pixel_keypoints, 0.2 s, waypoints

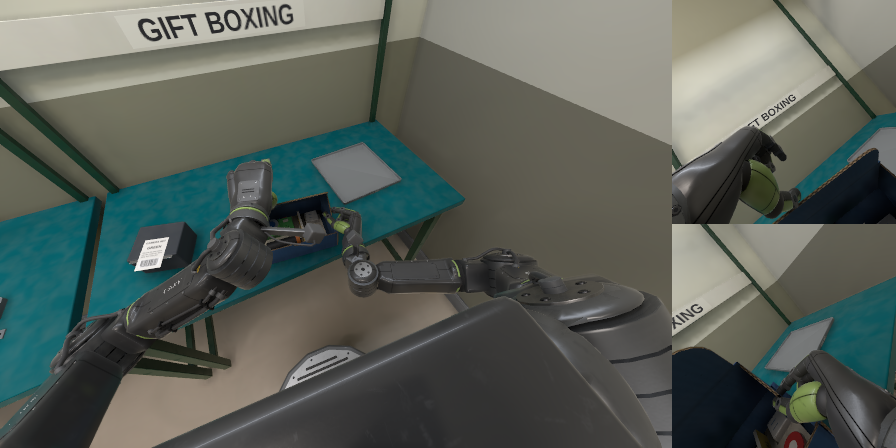R -20 -30 637, -74 -39 54, 65 -61 45, 0, tips 16 40 125, 17 56 126, 6 45 63, -10 43 56, -22 42 51. L -140 -85 479, -8 -14 99, 10 98 15, 27, tips 15 -18 124, 15 -76 125, 6 -44 74, -10 -41 66, -21 -39 60. Base. Head -20 53. Camera 586, 0 -59 -80

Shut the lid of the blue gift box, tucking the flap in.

R525509506489488505493482505t504516494i501484494m500500500r500500500l501499501 L421450501437467501434434501t500500500i500500500m500500500r500500499l500500500 B500500500
